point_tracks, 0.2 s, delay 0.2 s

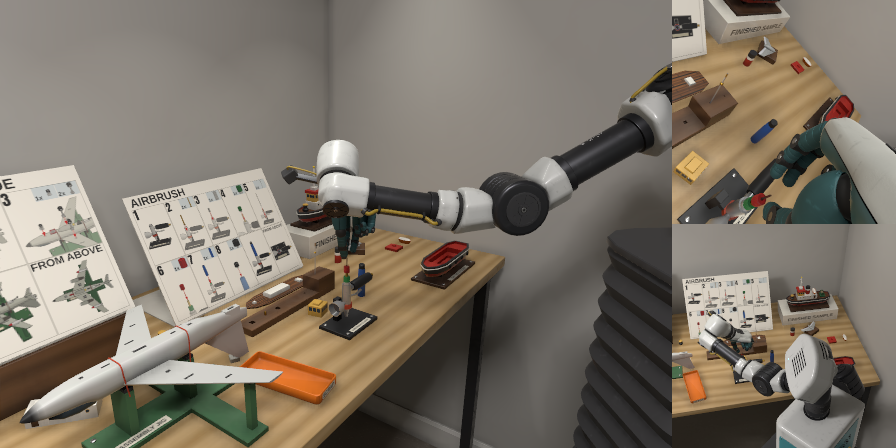R 22 52 1005, 0 95 31, 31 -29 90, 21, tips 15 29 124, 23 65 125, 7 65 125, -10 40 66, -21 39 59. Base. Camera 538, 0 -95 -31
0: (346.2, 191.6, 0.968)
1: (342.9, 251.3, 0.987)
2: (348.7, 244.6, 1.024)
3: (0.015, 0.029, 0.124)
4: (0.023, 0.065, 0.125)
5: (0.007, 0.065, 0.125)
6: (-0.010, 0.040, 0.066)
7: (-0.021, 0.039, 0.059)
base: (0.000, 0.000, 0.000)

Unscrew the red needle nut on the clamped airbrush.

0: (345.8, 203.9, 0.976)
1: (341.6, 262.6, 0.996)
2: (348.9, 256.1, 1.030)
3: (0.015, 0.031, 0.123)
4: (0.024, 0.063, 0.125)
5: (0.007, 0.064, 0.125)
